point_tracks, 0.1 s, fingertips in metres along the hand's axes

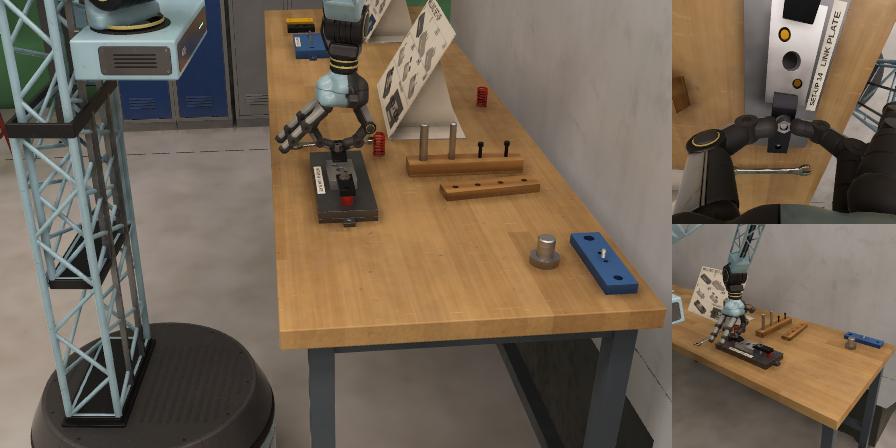R 5 -170 1843, -6 89 45, -98 3 -20, 14, tips 0 -20 158, 30 124 157, 0 18 160, -30 125 157. Base. Camera 775, -1 -89 -47
0: (340.7, 94.6, 1.789)
1: (344.6, 146.4, 1.846)
2: (329.5, 146.6, 1.839)
3 thumb: (0.000, -0.020, 0.158)
4 index: (0.030, 0.124, 0.157)
5 middle: (0.000, 0.018, 0.160)
6 ring: (-0.030, 0.125, 0.157)
base: (0.000, 0.000, 0.000)

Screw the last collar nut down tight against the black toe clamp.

0: (340.6, 95.0, 1.790)
1: (342.6, 146.8, 1.846)
2: (331.4, 147.2, 1.840)
3 thumb: (0.000, -0.015, 0.154)
4 index: (0.030, 0.121, 0.160)
5 middle: (0.000, 0.007, 0.154)
6 ring: (-0.030, 0.122, 0.159)
